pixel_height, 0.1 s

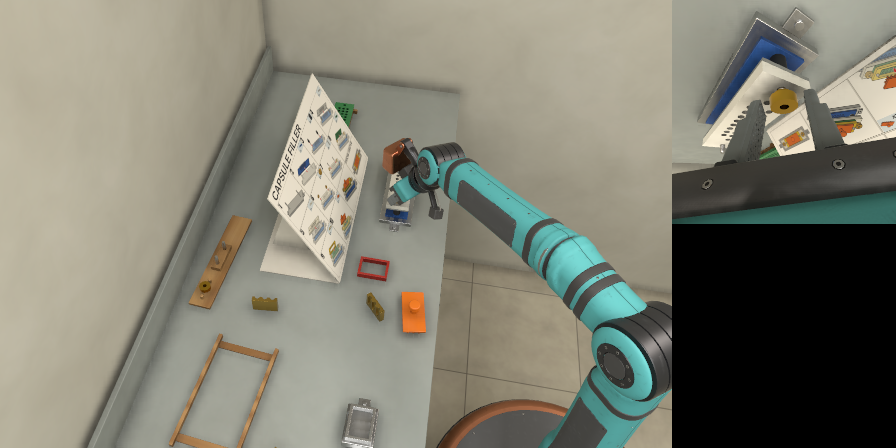R 161 1103 999, -30 87 39, -80 0 -60, 38. Base. Camera 1185, 0 77 64, 100 -1 0

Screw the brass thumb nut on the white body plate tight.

R399195081500500500500 B500500500
